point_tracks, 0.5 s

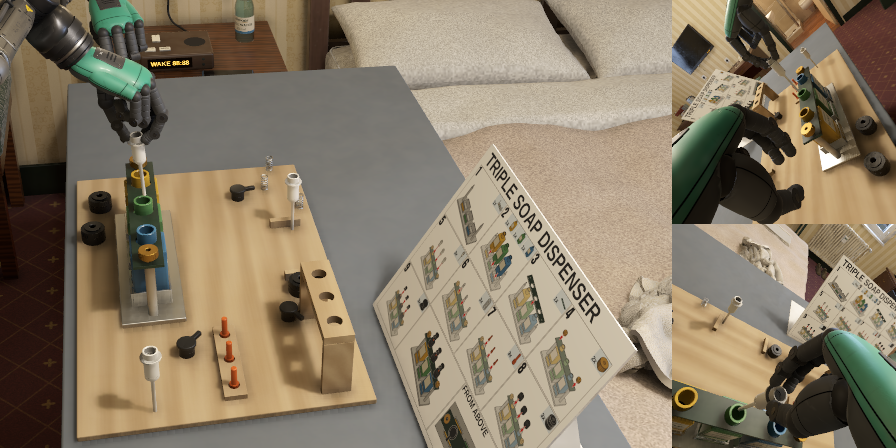R -279 -127 1334, 3 82 57, 100 -4 1, 13, tips 16 33 125, 24 60 125, 6 62 126, -10 41 61, -22 40 55. L -352 -236 1554, 14 93 34, -36 -27 89, 28, tips 15 -25 124, 24 -68 125, 7 -68 125, -10 -40 66, -21 -39 60. Base. Camera 902, 4 -82 -56
0: (120.4, 51.1, 1.265)
1: (121.9, 131.6, 1.333)
2: (145.7, 130.6, 1.334)
3: (0.016, 0.033, 0.125)
4: (0.024, 0.060, 0.125)
5: (0.006, 0.062, 0.126)
6: (-0.010, 0.041, 0.061)
7: (-0.022, 0.040, 0.055)
10: (99.9, 1.9, 1.513)
11: (114.4, 74.9, 1.576)
12: (119.1, 78.9, 1.533)
13: (0.015, -0.025, 0.124)
14: (0.024, -0.068, 0.125)
15: (0.007, -0.068, 0.125)
16: (-0.010, -0.040, 0.066)
17: (-0.021, -0.039, 0.060)
base: (0.000, 0.000, 0.000)

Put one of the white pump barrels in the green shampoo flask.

0: (125.5, 64.0, 1.280)
1: (128.4, 144.0, 1.345)
2: (142.8, 143.7, 1.346)
3: (0.014, 0.039, 0.123)
4: (0.023, 0.058, 0.125)
5: (0.006, 0.059, 0.124)
7: (-0.021, 0.040, 0.055)
10: (100.0, 2.0, 1.514)
11: (114.4, 74.9, 1.576)
12: (119.2, 78.9, 1.533)
